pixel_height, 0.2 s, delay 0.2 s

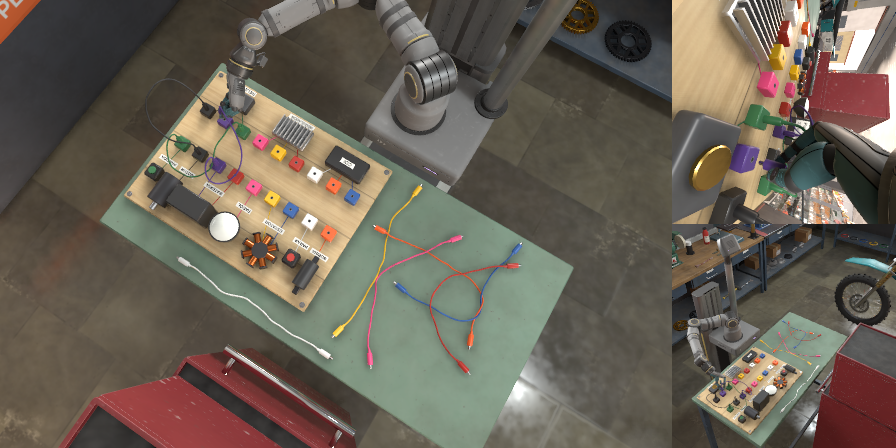R -294 1097 571, -69 71 -16, 22 0 -97, 1, tips 14 30 105, 13 50 106, 6 38 53. Base. Camera 1159, 0 97 24, 100 0 0

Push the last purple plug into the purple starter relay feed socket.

R222113051501500497499t501511496i502489497m500500500 B500500500
